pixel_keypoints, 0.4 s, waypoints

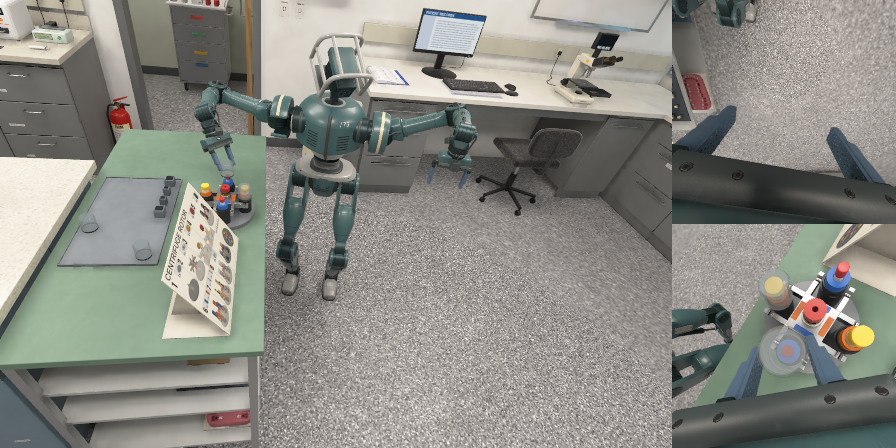R -437 -234 1484, 29 90 34, -64 44 -63, 51. L 412 -156 1408, -13 75 65, 99 16 1, 110. Base. Camera 1034, 13 -75 -65

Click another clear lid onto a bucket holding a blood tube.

R378373507396413505385420510
